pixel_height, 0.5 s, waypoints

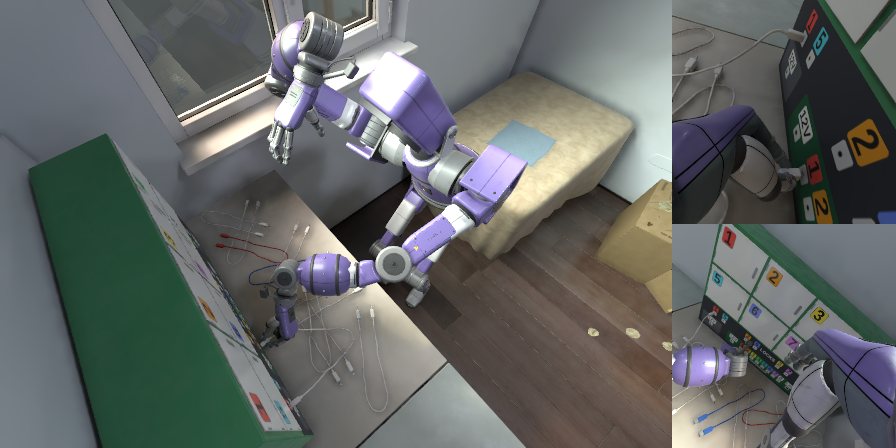R -115 516 550, 0 100 0, -70 0 -72, 96, tips 15 -12 123, 21 106 124, 4 106 125, -13 107 122. L -274 959 221, -72 62 -32, -62 -36 70, 0, tips 14 -36 124, 16 -56 126, 7 -45 62, -11 -43 56. Base. Camera 1006, -6 84 54, 100 7 0

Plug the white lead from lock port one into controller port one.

R301145489500500500500 L263341047500501500500t505468484i507533483m500500500r501501501 B500500500
